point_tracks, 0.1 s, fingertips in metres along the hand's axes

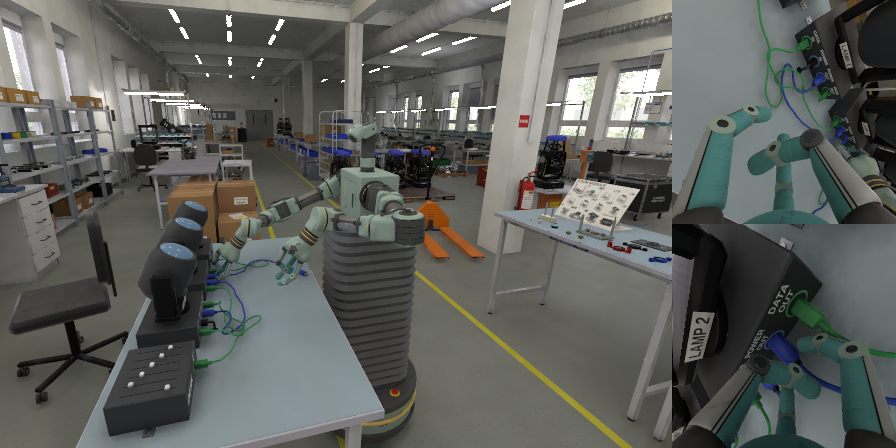R -505 204 1417, -62 78 4, 73 56 39, 38, tips 0 29 102, 17 16 141, -22 19 143. L -191 170 1113, -63 78 4, -73 -56 -39, 36, tips 0 -28 102, 22 -12 147, -21 -13 147. Base. Camera 1505, 1 -96 -29
0: (230.2, 249.7, 1.412)
1: (206.4, 268.9, 1.406)
2: (218.6, 275.9, 1.428)
3 thumb: (0.000, 0.029, 0.102)
4 index: (0.017, 0.016, 0.141)
5 middle: (-0.022, 0.019, 0.143)
10: (299.1, 246.7, 1.108)
11: (269.2, 271.0, 1.102)
12: (282.8, 279.7, 1.124)
13 thumb: (0.000, -0.028, 0.102)
14 index: (0.022, -0.012, 0.147)
15 middle: (-0.021, -0.013, 0.147)
base: (0.000, 0.000, 0.000)

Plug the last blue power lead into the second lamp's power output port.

0: (230.0, 249.6, 1.413)
1: (204.7, 267.9, 1.404)
2: (219.5, 276.5, 1.432)
3 thumb: (0.000, 0.028, 0.101)
4 index: (0.025, 0.021, 0.142)
5 middle: (-0.036, 0.021, 0.140)
10: (299.3, 246.6, 1.108)
11: (269.3, 270.9, 1.102)
12: (283.0, 279.6, 1.124)
13 thumb: (0.000, -0.029, 0.102)
14 index: (0.021, -0.013, 0.147)
15 middle: (-0.022, -0.013, 0.147)
